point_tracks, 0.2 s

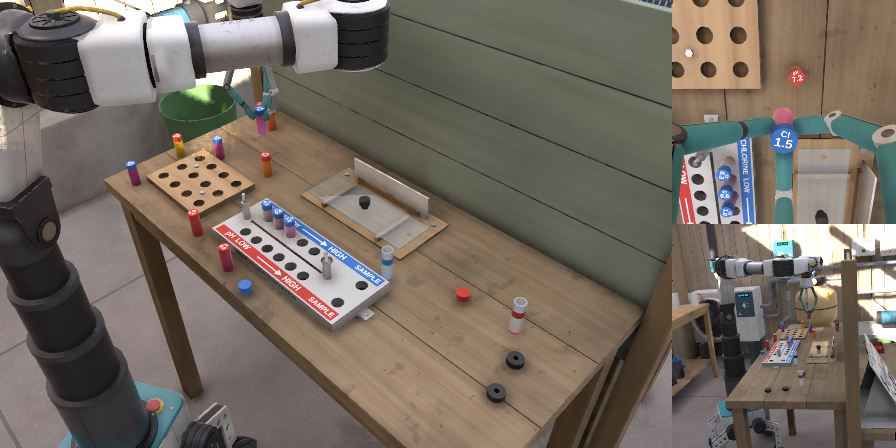R -160 -234 1279, 4 77 64, 97 -17 15, 17, tips 0 -15 198, 12 8 199, -12 7 198. Base. Camera 814, -4 -77 -64
0: (252.4, 59.3, 1.202)
1: (251.0, 113.7, 1.276)
2: (268.1, 111.3, 1.281)
3: (0.000, -0.015, 0.198)
4: (0.012, 0.008, 0.199)
5: (-0.012, 0.007, 0.198)
base: (0.000, 0.000, 0.000)

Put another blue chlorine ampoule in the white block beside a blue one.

0: (261.8, 73.4, 1.152)
1: (263.1, 129.0, 1.226)
2: (273.8, 127.4, 1.229)
3: (0.000, -0.004, 0.194)
4: (-0.003, -0.003, 0.192)
5: (0.004, -0.001, 0.192)
